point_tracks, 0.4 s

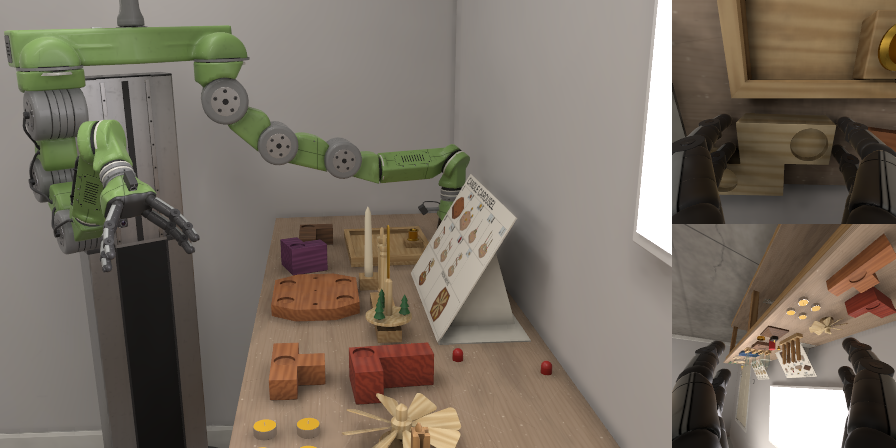R -316 44 1211, 47 78 -42, 81 -18 56, 126, tips 18 -74 147, 18 74 147, -18 74 147, -18 -74 147. L 318 75 1977, 2 96 27, -4 -27 96, 118, tips 18 67 147, 18 -67 147, -18 -67 147, -18 66 147. Base. Camera 638, -2 -96 -27
0: (125.6, 195.1, 1.262)
1: (107.3, 257.6, 1.170)
2: (189.3, 240.4, 1.252)
3: (0.018, -0.074, 0.147)
4: (0.018, 0.074, 0.147)
5: (-0.018, 0.074, 0.147)
6: (-0.018, -0.074, 0.147)
10: (450.2, 208.1, 1.944)
11: (444.8, 242.5, 2.043)
12: (454.2, 257.8, 1.910)
13: (0.018, 0.067, 0.147)
14: (0.018, -0.067, 0.147)
15: (-0.018, -0.067, 0.147)
16: (-0.018, 0.066, 0.147)
base: (0.000, 0.000, 0.000)

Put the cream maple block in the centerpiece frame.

0: (125.7, 195.1, 1.262)
1: (107.5, 257.6, 1.171)
2: (189.4, 240.3, 1.252)
10: (450.3, 208.1, 1.944)
11: (445.6, 243.7, 2.032)
12: (453.4, 256.3, 1.922)
13: (0.018, 0.054, 0.147)
14: (0.018, -0.055, 0.147)
15: (-0.018, -0.055, 0.147)
16: (-0.018, 0.054, 0.147)
